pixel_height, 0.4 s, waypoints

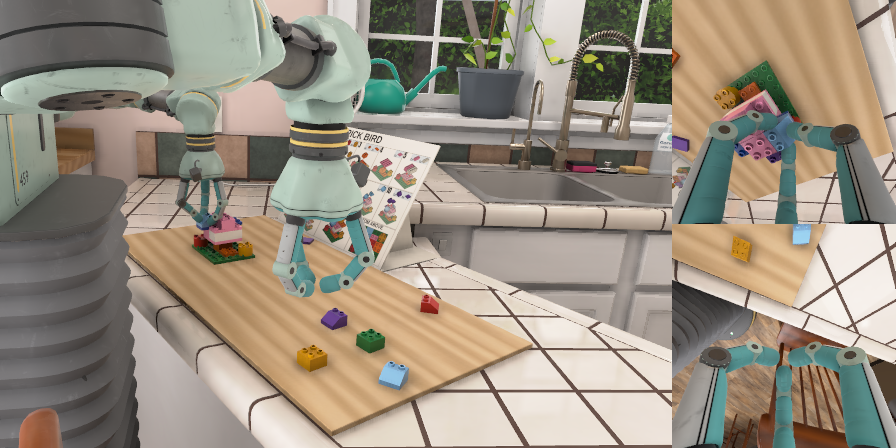R -13 248 578, 0 100 0, 48 0 -88, 12, tips 0 -14 133, 12 7 133, -12 7 133. L -268 353 1192, 3 100 1, -82 3 -57, 21, tips 0 12 140, 20 -5 144, -21 -5 144. Base. Camera 442, 1 28 96, 100 -5 0

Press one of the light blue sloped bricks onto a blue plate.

R313289194500500500501t500501499i500500500m500500500 L203217089500500500485t500499500i499500500m501500500 B500500500
